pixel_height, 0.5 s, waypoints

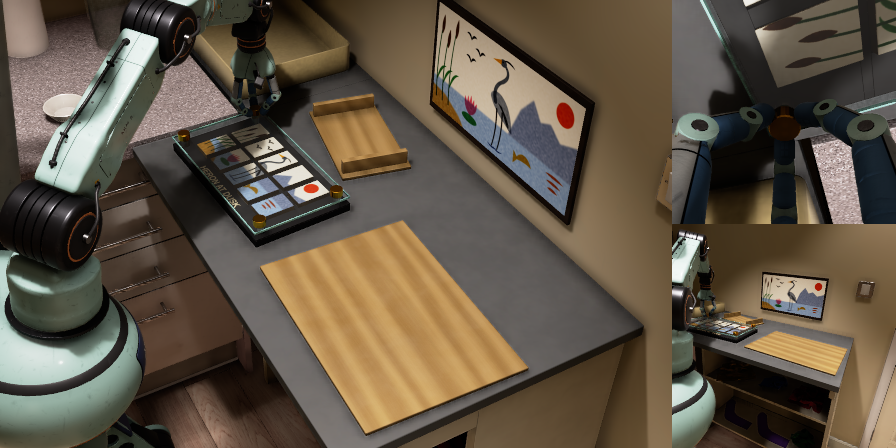R -175 1117 1725, 0 100 0, -95 0 30, 19, tips 0 -17 146, 15 9 146, -16 10 146. Base. Camera 1171, 0 64 77, 100 0 0

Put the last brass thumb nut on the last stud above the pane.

R255107053500630499485t500508496i489494494m511492494 B500500500
